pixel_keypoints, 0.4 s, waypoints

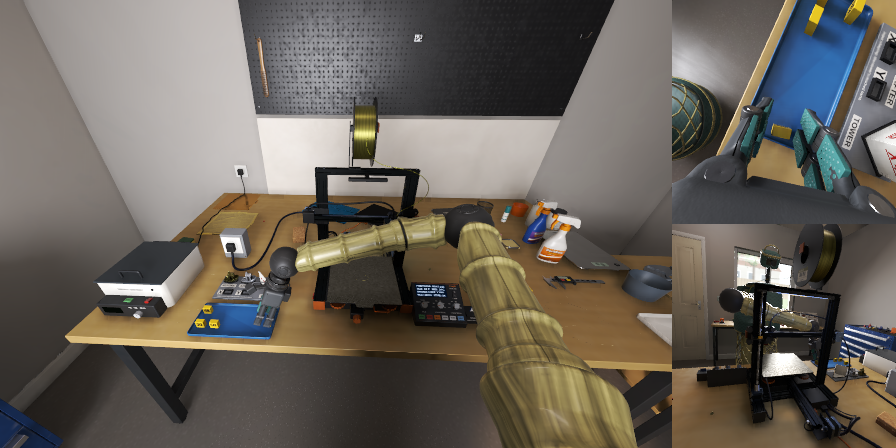R -230 291 767, -39 80 45, -8 -52 85, 39. Base. Camera 698, 0 -86 -52

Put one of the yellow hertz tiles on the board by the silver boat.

R438600508426648508430625507 B500500500
